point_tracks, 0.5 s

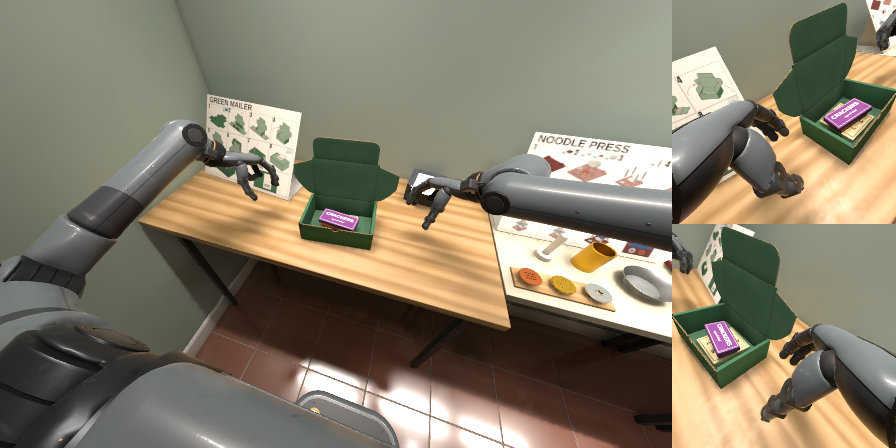R 221 -33 588, -39 66 64, -20 -74 64, 69, tips 17 4 126, 27 88 125, 6 90 125, -13 41 67. L -209 -103 649, 32 77 55, -58 62 -53, 61, tips 17 -10 123, 27 -85 125, 6 -90 124, -13 -40 67. Head 18 47. Camera 1352, 0 -68 -73
0: (451.9, 173.8, 0.512)
1: (426.8, 223.0, 0.560)
2: (411.8, 199.2, 0.617)
3: (0.017, 0.004, 0.126)
4: (0.027, 0.088, 0.125)
5: (0.006, 0.090, 0.125)
6: (-0.013, 0.041, 0.067)
10: (239.6, 148.0, 0.583)
11: (251.8, 195.4, 0.627)
12: (272.9, 180.3, 0.670)
13: (0.017, -0.010, 0.123)
14: (0.027, -0.085, 0.125)
15: (0.006, -0.090, 0.124)
16: (-0.013, -0.040, 0.067)
head: (0.312, 0.820)

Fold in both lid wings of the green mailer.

0: (458.8, 167.4, 0.520)
1: (420.1, 208.3, 0.573)
2: (415.4, 187.2, 0.627)
3: (0.017, -0.002, 0.124)
4: (0.026, 0.076, 0.125)
5: (0.006, 0.079, 0.124)
6: (-0.013, 0.040, 0.067)
10: (237.0, 141.1, 0.596)
11: (263.1, 182.0, 0.641)
12: (272.6, 170.7, 0.675)
13: (0.017, -0.021, 0.123)
14: (0.026, -0.071, 0.125)
15: (0.006, -0.074, 0.124)
